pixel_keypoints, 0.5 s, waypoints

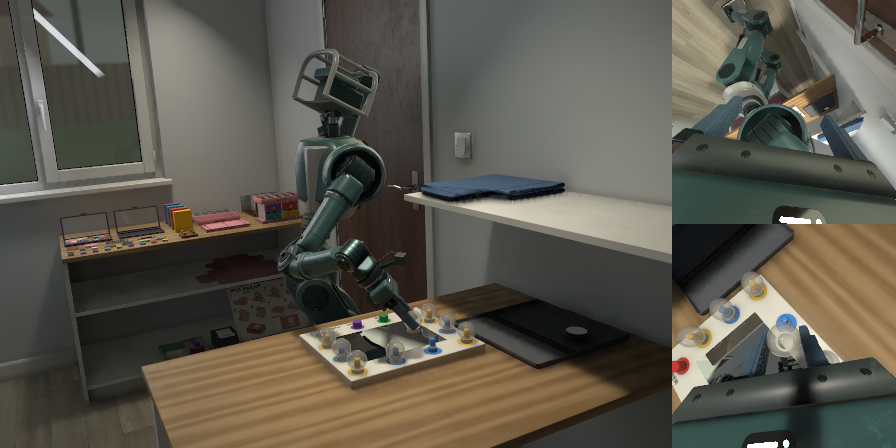R 178 223 1373, 68 73 10, -8 20 -98, 42. L 13 -285 2275, 27 89 -36, 86 -39 -32, 110. Base. Camera 618, -6 -98 -21

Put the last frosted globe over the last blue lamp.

R540589500574639496575651504 L494350500 B500500500
